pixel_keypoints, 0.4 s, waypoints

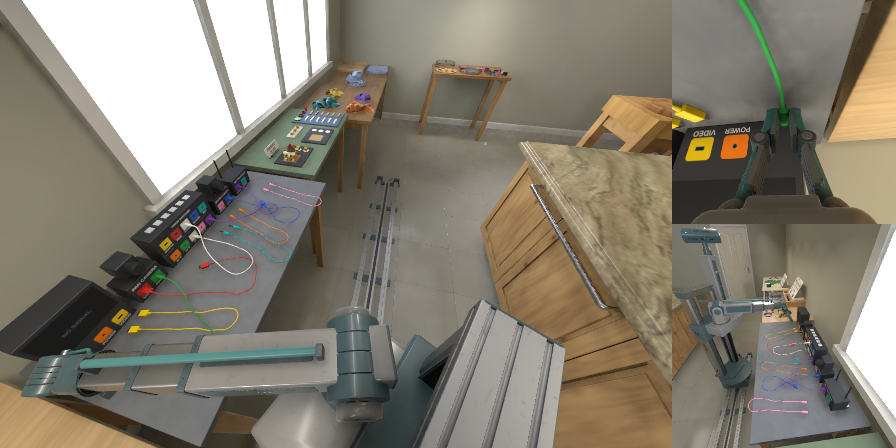R -709 429 653, -47 46 75, -37 67 -64, 11. Base. Camera 805, 0 -69 -73

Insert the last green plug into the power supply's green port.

R270617544284625530278635542 B500500500
